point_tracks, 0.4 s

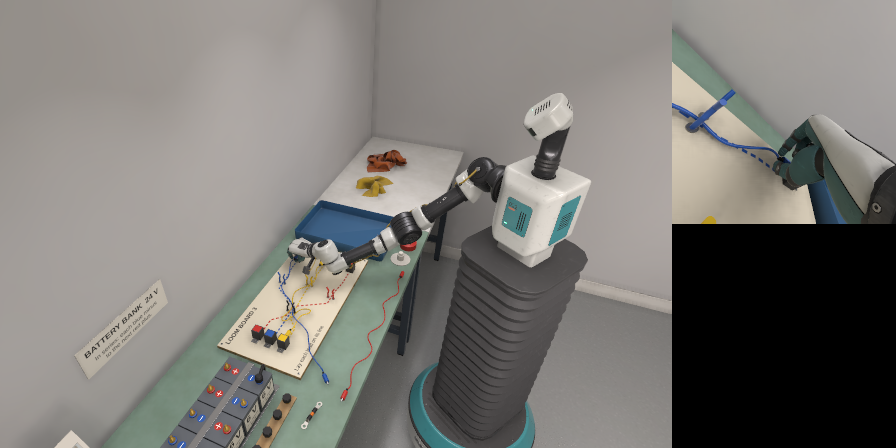R -172 143 1779, -22 46 86, -82 -56 9, 0, tips 15 36 124, 16 59 125, 6 43 74, -10 40 66, -21 39 59. Base. Camera 1200, -1 -81 -58
0: (297.9, 245.4, 1.676)
1: (295.6, 259.0, 1.778)
2: (291.6, 256.2, 1.780)
3: (0.015, 0.036, 0.124)
4: (0.016, 0.059, 0.125)
5: (0.006, 0.043, 0.074)
6: (-0.010, 0.040, 0.066)
7: (-0.021, 0.039, 0.059)
base: (0.000, 0.000, 0.000)

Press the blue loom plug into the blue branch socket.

0: (298.2, 244.8, 1.677)
1: (295.9, 258.4, 1.779)
2: (291.9, 255.5, 1.781)
3: (0.015, 0.043, 0.123)
4: (0.017, 0.051, 0.124)
5: (0.006, 0.043, 0.075)
